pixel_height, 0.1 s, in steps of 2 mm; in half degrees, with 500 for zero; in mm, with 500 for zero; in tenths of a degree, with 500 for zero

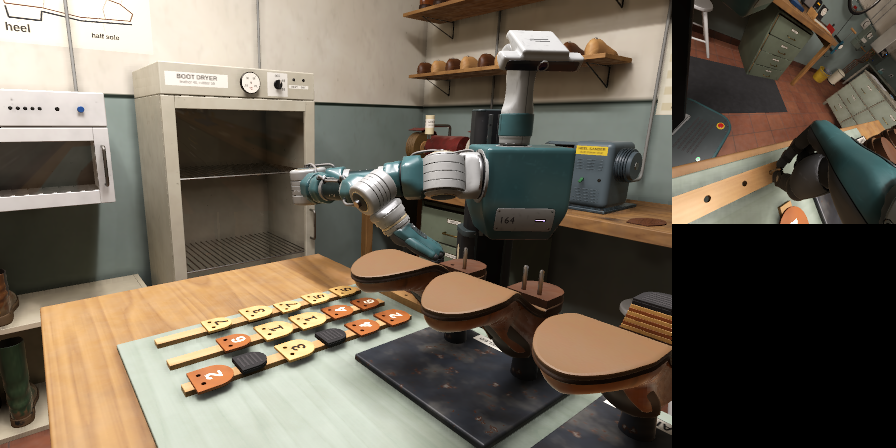R 180 329 834, 0 100 -1, 98 0 -18, 0, tips 15 37 124, 16 55 125, 6 44 71, -10 40 62, -22 40 56. Base. Camera 1208, 0 23 97, 100 -1 0

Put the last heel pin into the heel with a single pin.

R421276450t500503499i500498499m500500501r500500500l500500500 B500500500
